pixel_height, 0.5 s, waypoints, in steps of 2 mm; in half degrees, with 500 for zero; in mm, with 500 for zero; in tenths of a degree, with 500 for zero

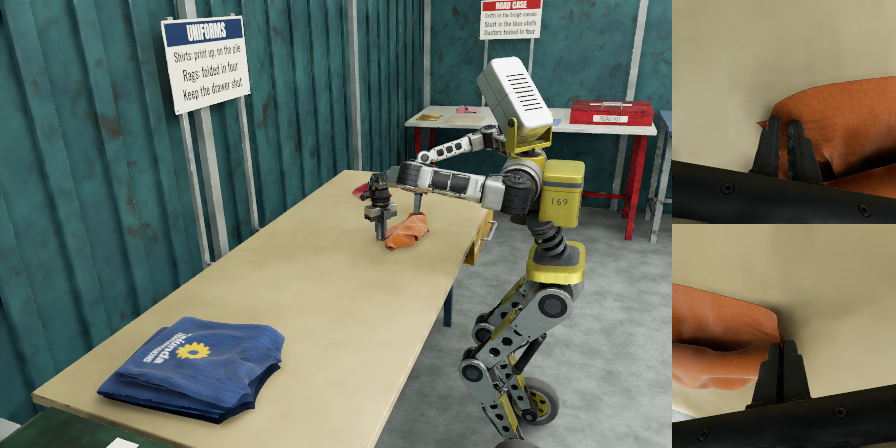R 281 765 2004, -17 91 -39, 36 42 83, 3. L 125 786 1820, -1 100 0, 88 1 48, 9. Base. Camera 1620, -2 37 93, 100 5 0

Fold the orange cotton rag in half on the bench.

R416210428500500500503 L381235415500500499495
